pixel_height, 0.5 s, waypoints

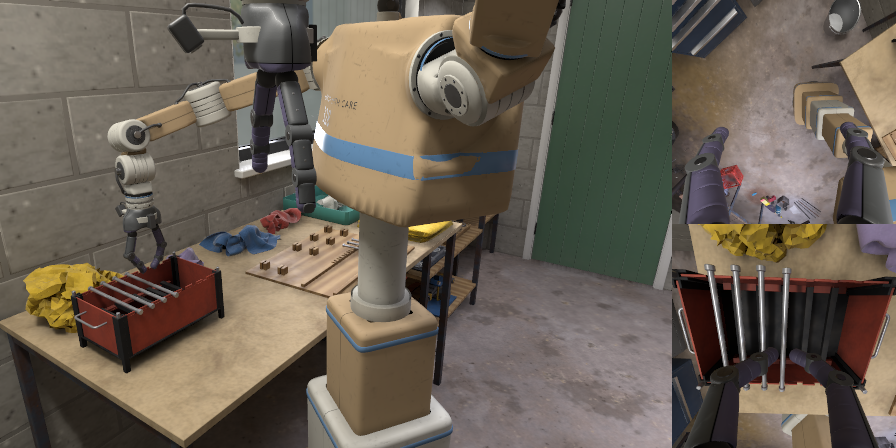R -443 489 1060, 0 100 0, 56 0 83, 12, tips 0 -15 146, 0 14 146. L -52 113 450, 0 100 0, -39 0 92, 126, tips 0 75 146, 0 -74 147. Base. Camera 672, 0 34 94, 100 -1 0

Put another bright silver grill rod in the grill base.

R148263184500500501501t500500500i500500500 L283173560500500500500 B445468537
